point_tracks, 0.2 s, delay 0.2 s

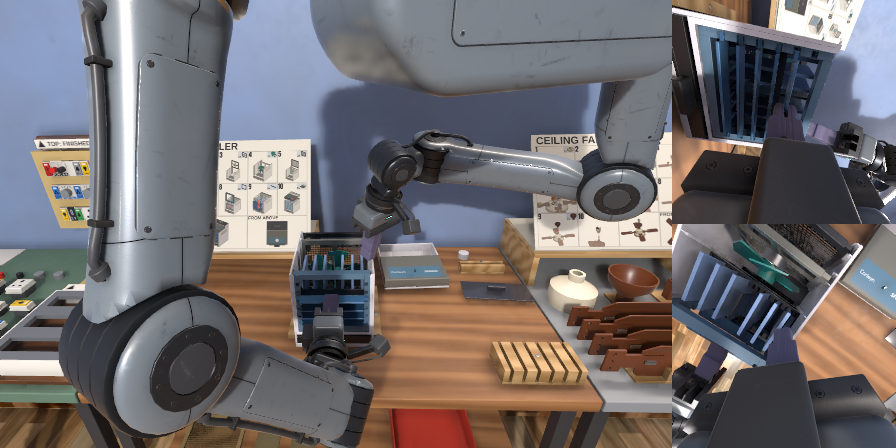R 67 58 789, -15 78 60, 73 -32 60, 0. L -9 154 739, 3 -45 89, -3 -89 -45, 3. Base. Camera 608, -3 -90 -44
0: (379.8, 204.0, 0.717)
1: (363.9, 252.5, 0.783)
2: (370.4, 249.0, 0.795)
10: (327.7, 346.9, 0.632)
11: (330.3, 296.8, 0.734)
12: (330.7, 306.2, 0.744)
base: (0.000, 0.000, 0.000)

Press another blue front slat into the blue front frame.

0: (380.5, 207.4, 0.719)
1: (364.7, 255.5, 0.786)
2: (371.2, 252.0, 0.797)
10: (325.7, 345.6, 0.634)
11: (330.2, 296.5, 0.737)
12: (330.6, 304.7, 0.746)
